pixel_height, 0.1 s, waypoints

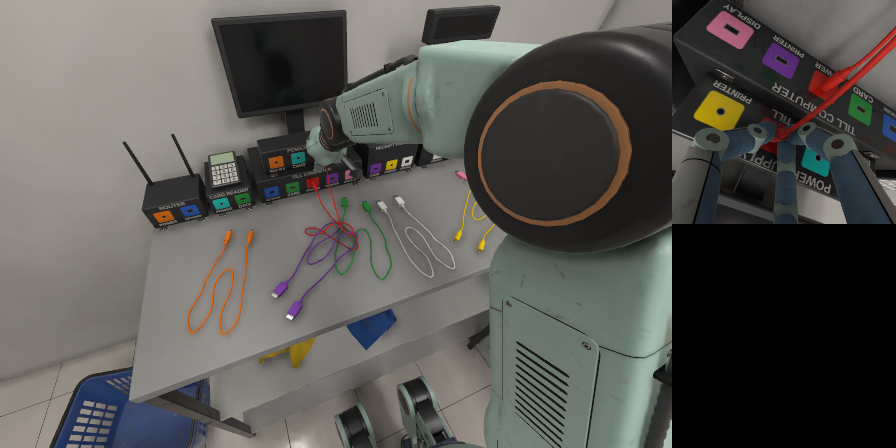R -43 378 593, -24 71 66, -94 1 -35, 3, tips 0 -16 145, 6 4 146, -3 5 145. Base. Head -21 47. Camera 491, 0 73 68, 100 0 0

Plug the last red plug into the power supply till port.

R319156113500500502549t500538471i457475445m538475448 B500500500 E503500
